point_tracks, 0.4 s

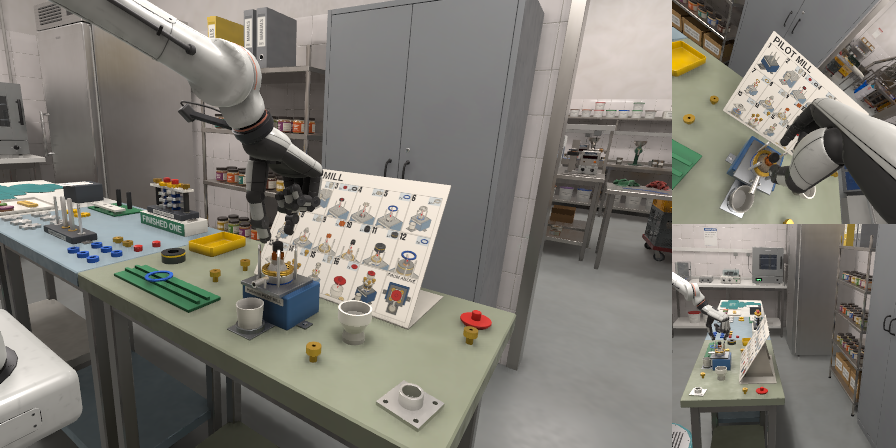R -110 8 728, -4 97 25, 57 -19 80, 25, tips 21 34 176, 22 98 178, 9 62 105, -14 57 93, -30 55 84. Base. Camera 371, 5 -97 -25
0: (277.4, 163.6, 0.697)
1: (268.6, 229.8, 0.710)
2: (284.9, 225.2, 0.746)
3: (0.021, 0.034, 0.176)
4: (0.022, 0.098, 0.178)
5: (0.009, 0.062, 0.105)
6: (-0.014, 0.057, 0.093)
7: (-0.030, 0.055, 0.084)
base: (0.000, 0.000, 0.000)

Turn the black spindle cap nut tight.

0: (278.0, 165.1, 0.699)
1: (269.1, 231.0, 0.712)
2: (285.6, 226.3, 0.748)
4: (0.022, 0.099, 0.178)
6: (-0.014, 0.058, 0.093)
